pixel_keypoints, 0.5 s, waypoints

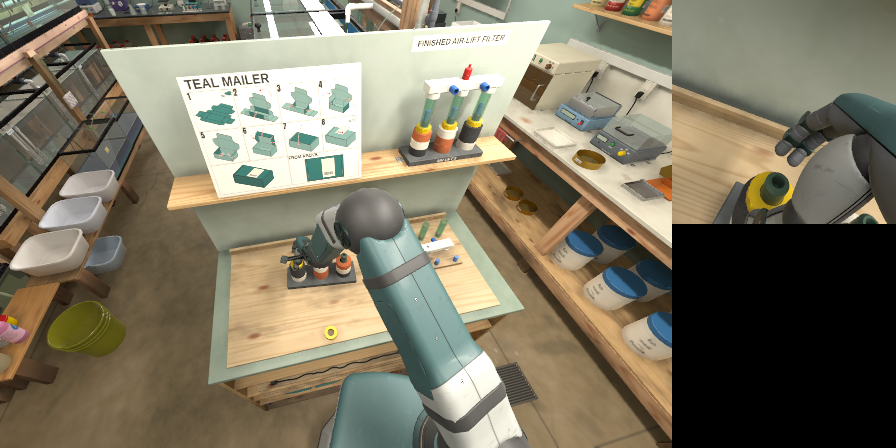R -142 122 926, -38 62 69, -7 -76 65, 54, tips 15 12 124, 21 81 125, 4 81 125. Base. Head 14 49. Camera 1808, 0 -65 -76

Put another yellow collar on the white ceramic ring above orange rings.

R478550426473596436469566437t500500500i500500500m500500500
